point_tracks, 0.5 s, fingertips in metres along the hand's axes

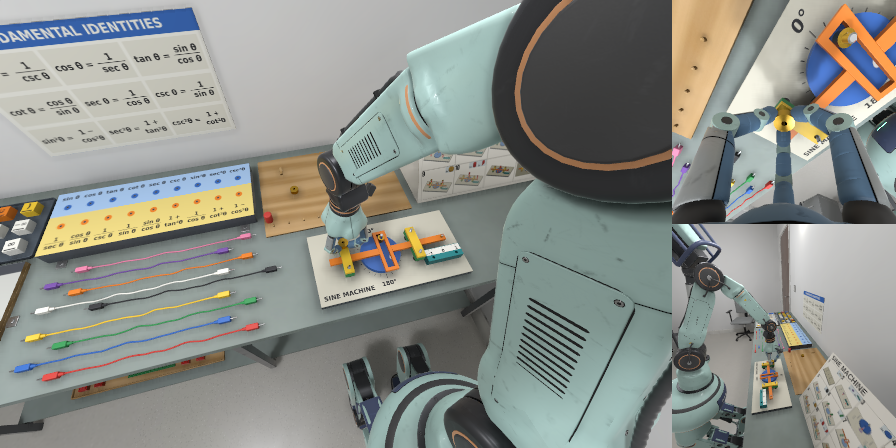R 17 45 648, 0 54 84, 35 79 -50, 19, tips 0 -17 145, 15 9 146, -16 8 146. Base. Camera 635, 0 -55 -84
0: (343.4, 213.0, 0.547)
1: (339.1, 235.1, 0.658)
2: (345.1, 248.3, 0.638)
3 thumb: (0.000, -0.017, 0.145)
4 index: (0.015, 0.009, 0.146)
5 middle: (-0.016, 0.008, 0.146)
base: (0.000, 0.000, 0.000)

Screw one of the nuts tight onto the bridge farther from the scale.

0: (343.6, 212.0, 0.545)
1: (342.9, 236.6, 0.653)
2: (341.2, 245.1, 0.640)
3 thumb: (0.000, -0.006, 0.140)
4 index: (0.000, -0.001, 0.137)
5 middle: (0.000, 0.000, 0.138)
